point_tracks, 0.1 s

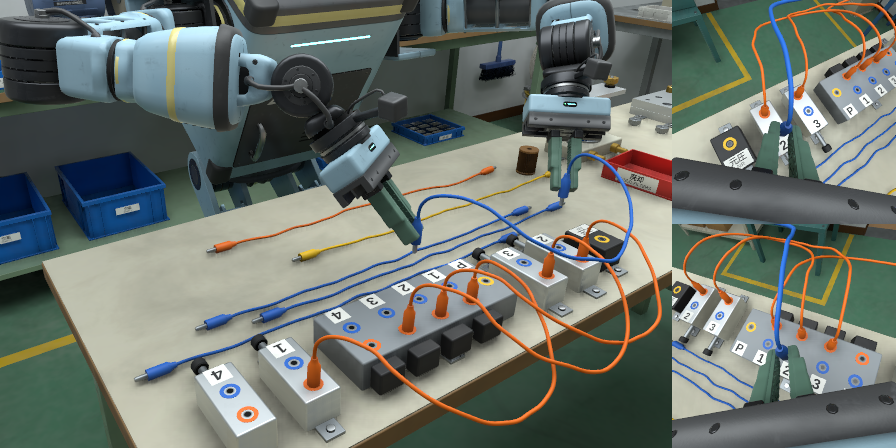R 87 6 725, 60 78 17, -35 44 -83, 12. L 320 -59 850, -10 97 -21, -99 -8 11, 12. Base. Camera 1274, 1 -88 -47
0: (348.4, 147.3, 0.705)
1: (411.3, 222.3, 0.738)
2: (404.9, 234.1, 0.711)
10: (564.6, 101.5, 0.876)
11: (551.4, 180.2, 0.852)
12: (574.6, 181.8, 0.849)
base: (0.000, 0.000, 0.000)

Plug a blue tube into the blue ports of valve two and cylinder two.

0: (351.8, 177.2, 0.715)
1: (412.4, 252.4, 0.743)
2: (408.4, 260.4, 0.726)
10: (564.3, 126.1, 0.886)
11: (555.5, 204.9, 0.862)
12: (570.4, 205.9, 0.860)
